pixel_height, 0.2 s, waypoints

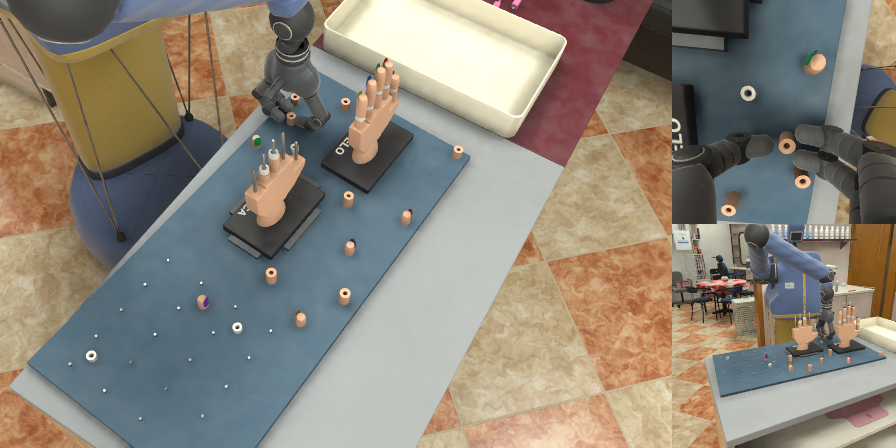R -24 1078 893, 1 100 0, -84 1 54, 21, tips 0 -22 158, 15 21 160, -15 21 160. Camera 1101, 5 85 52, 100 -6 0

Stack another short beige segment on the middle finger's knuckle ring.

R292120018500500500491t500505501i500495500m500495500
